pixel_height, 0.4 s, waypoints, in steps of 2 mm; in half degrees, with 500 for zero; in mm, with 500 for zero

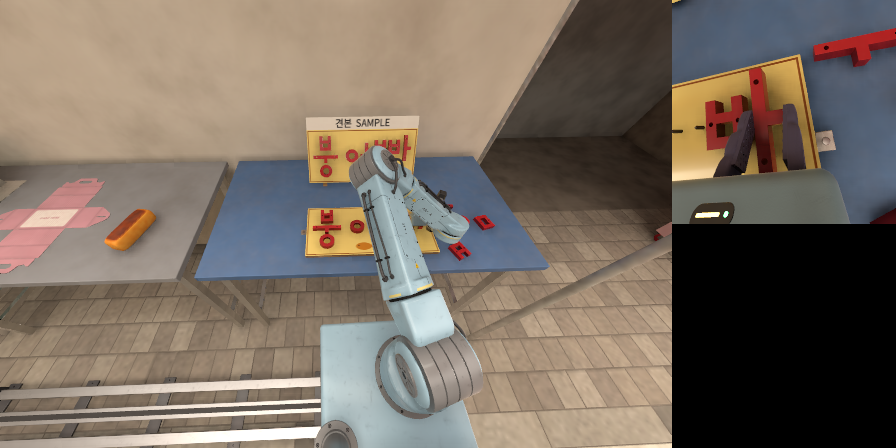R 346 665 570, -2 62 78, 100 0 3, 31. Camera 1516, 0 78 62, 100 0 0

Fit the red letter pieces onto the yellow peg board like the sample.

R422216419500500500469
